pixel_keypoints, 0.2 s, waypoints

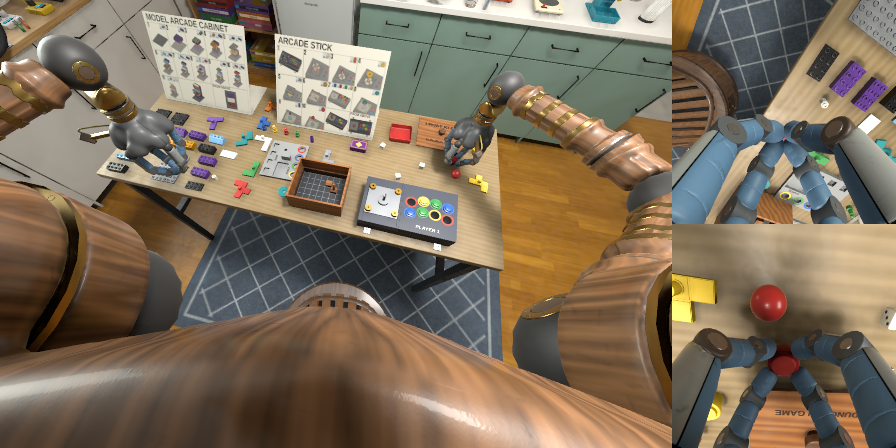R 459 -255 868, -1 40 92, -55 -77 33, 28, tips 0 -25 178, 24 0 178, 0 23 178, -24 0 178. L -464 -168 655, 0 41 91, -89 -41 18, 5, tips 0 12 178, 13 0 177, 0 -12 178, -11 0 178. Base. Camera 1521, 1 -41 -91

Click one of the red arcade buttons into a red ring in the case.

R637362465622404472616395467t500506497i489500494m500491496r511500494 L310366499340412498344414501t500498499i498500500m500503499r503500498 B500500500
